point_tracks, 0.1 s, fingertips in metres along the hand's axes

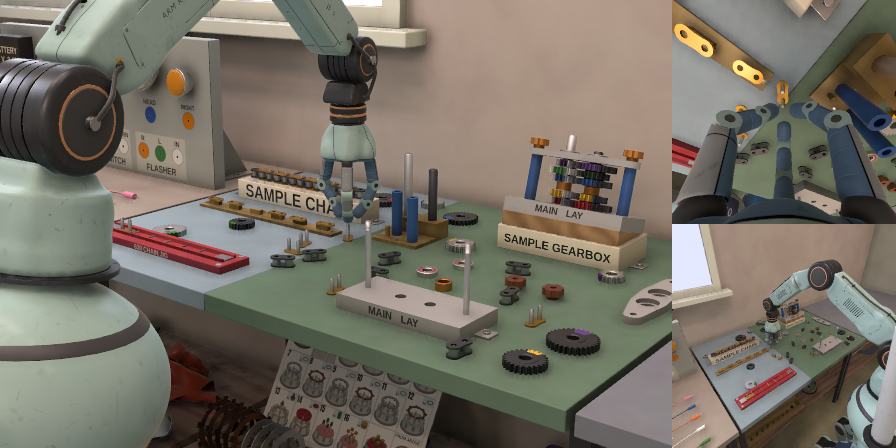R 21 -21 1615, 1 96 28, 83 15 -53, 16, tips 0 -16 146, 14 8 146, -14 8 147. Base. Camera 480, -1 -96 -28
0: (347.4, 139.6, 1.581)
1: (338.8, 209.1, 1.625)
2: (357.0, 212.2, 1.606)
3 thumb: (0.000, -0.016, 0.146)
4 index: (0.014, 0.008, 0.146)
5 middle: (-0.014, 0.008, 0.147)
base: (0.000, 0.000, 0.000)

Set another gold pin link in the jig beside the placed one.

0: (347.0, 141.3, 1.583)
1: (338.4, 210.7, 1.626)
2: (356.8, 213.8, 1.607)
